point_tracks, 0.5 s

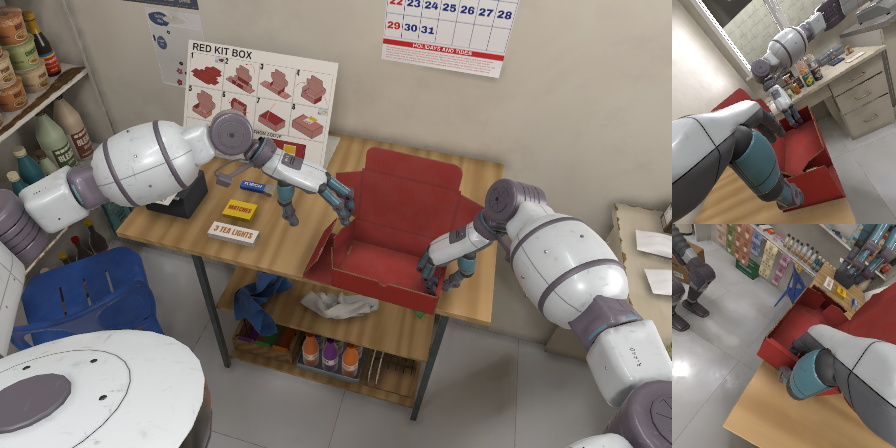R 253 132 1083, 18 72 67, -96 -3 29, 5, tips 30 72 142, 30 99 154, 6 97 155. L -37 -14 1055, 26 70 67, -95 6 30, 95, tips 21 -1 153, 30 -116 155, 6 -116 154. Base. Camera 1720, 2 -69 -72
0: (450.1, 245.8, 1.003)
1: (457.4, 284.3, 1.080)
2: (445.5, 283.5, 1.087)
3: (0.030, 0.072, 0.142)
4: (0.030, 0.099, 0.154)
5: (0.006, 0.097, 0.155)
10: (300.3, 173.0, 0.975)
11: (292.2, 218.2, 1.072)
12: (343.4, 214.5, 1.038)
13: (0.021, -0.001, 0.153)
14: (0.030, -0.116, 0.155)
15: (0.006, -0.116, 0.154)
base: (0.000, 0.000, 0.000)

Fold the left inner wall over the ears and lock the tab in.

0: (448.4, 251.1, 1.017)
1: (456.8, 289.0, 1.092)
2: (447.4, 288.6, 1.098)
3: (0.032, 0.093, 0.126)
4: (0.030, 0.086, 0.154)
5: (0.006, 0.088, 0.155)
10: (297.9, 171.8, 0.979)
11: (291.5, 218.0, 1.075)
12: (342.4, 212.6, 1.040)
